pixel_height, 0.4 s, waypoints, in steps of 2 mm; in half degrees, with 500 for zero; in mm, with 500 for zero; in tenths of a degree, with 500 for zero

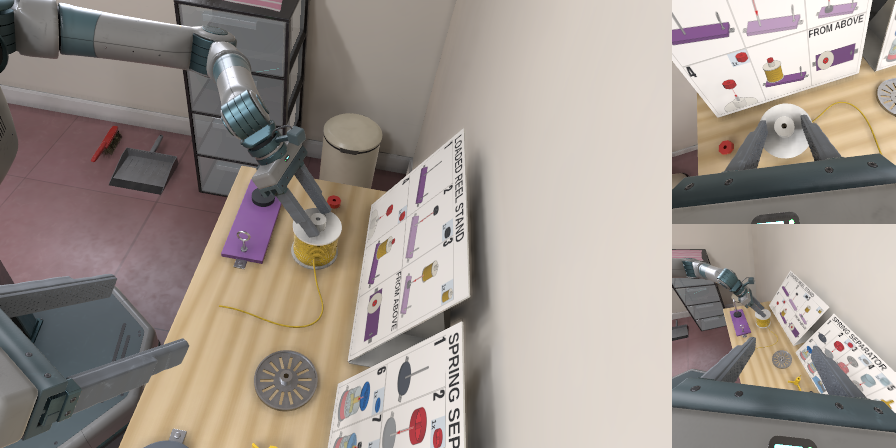R -151 446 271, 52 57 64, 78 0 -63, 100. L 40 766 721, 57 79 -20, -33 0 -94, 61. Base. Camera 1668, 7 73 68, 99 -10 0

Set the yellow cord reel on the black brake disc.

R135318611 L317216455500498500461 B500500500
